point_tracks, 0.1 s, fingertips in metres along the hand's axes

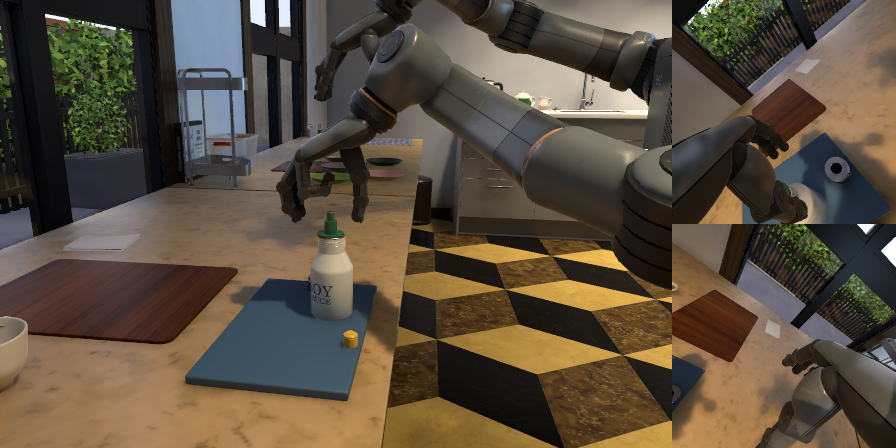R 30 -223 869, 0 97 26, -94 -9 32, 96, tips 17 -13 122, 29 106 124, 6 107 125, -18 107 121. L -12 -19 704, -1 97 26, 99 5 -16, 66, tips 17 -5 124, 27 -88 125, 6 -88 125, -13 -40 67. Camera 313, 0 -97 -26
0: (353.7, 16.5, 0.839)
1: (386.1, 92.1, 0.851)
2: (321.1, 91.8, 0.888)
3 thumb: (0.017, -0.013, 0.122)
4 index: (0.029, 0.106, 0.124)
5 middle: (0.006, 0.107, 0.125)
6 ring: (-0.018, 0.107, 0.121)
10: (326.6, 120.8, 0.673)
11: (357.4, 210.8, 0.697)
12: (295.9, 208.0, 0.711)
13 thumb: (0.017, -0.005, 0.124)
14 index: (0.027, -0.088, 0.125)
15 middle: (0.006, -0.088, 0.125)
16 ring: (-0.013, -0.040, 0.067)

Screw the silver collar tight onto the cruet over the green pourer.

0: (353.7, 16.5, 0.839)
1: (386.2, 92.0, 0.851)
2: (321.2, 91.7, 0.888)
10: (323.9, 141.1, 0.710)
11: (353.7, 224.6, 0.741)
12: (294.1, 224.2, 0.741)
